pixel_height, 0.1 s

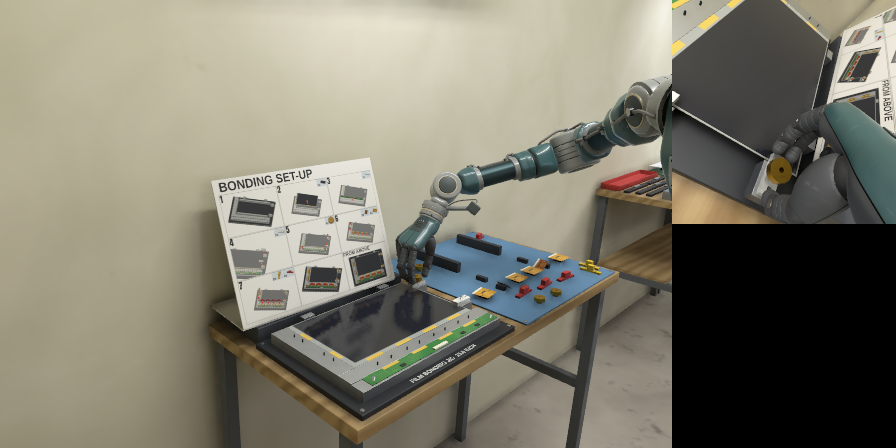R 200 510 1220, 1 100 -1, -77 0 -64, 35, tips 15 21 124, 24 72 125, 6 71 125, -10 40 66, -22 39 59. Base. Camera 565, 0 30 95, 100 -1 0

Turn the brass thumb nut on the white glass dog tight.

R417274055500465501501t500500500i500500500m500501500r500499499l500500500 B500500500
